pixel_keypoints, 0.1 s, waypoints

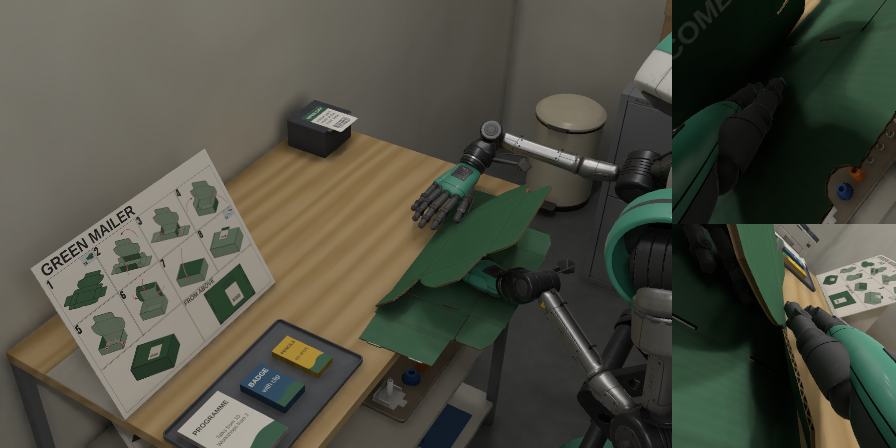R 241 5 1917, -26 90 36, -58 16 -80, 29, tips 54 104 74, 27 143 97, 4 153 102, -18 144 97, -40 121 88. L 287 149 1782, -16 62 77, 51 72 -47, 30, tips 55 -104 75, 27 -143 97, 4 -154 101, -18 -145 98, -39 -121 88. Base. Camera 1954, -1 -80 -60

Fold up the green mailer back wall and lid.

R618420502609492504596499501t510494502i500500500m500500500r500500501l499502497 L656560503646624503635605500t501500500i500502502m500510510r500503503l499497497 B500500500
